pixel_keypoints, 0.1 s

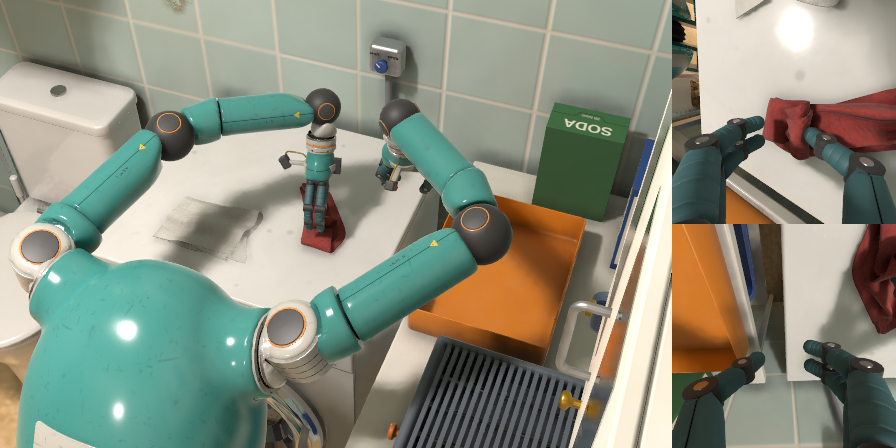R 146 -79 1726, 14 45 88, -93 -25 28, 42, tips 0 -29 145, 12 29 146, -12 30 146. L -36 -12 1781, -4 92 39, 18 -38 91, 43, tips 0 31 146, 12 -29 146, -12 -29 147. Base. Camera 2181, -3 -69 -72

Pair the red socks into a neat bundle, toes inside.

R567393500585444501558435500t500502500i500498500m500498500 L483405500484480498478495501t500500500i500499500m500499500 B500500500
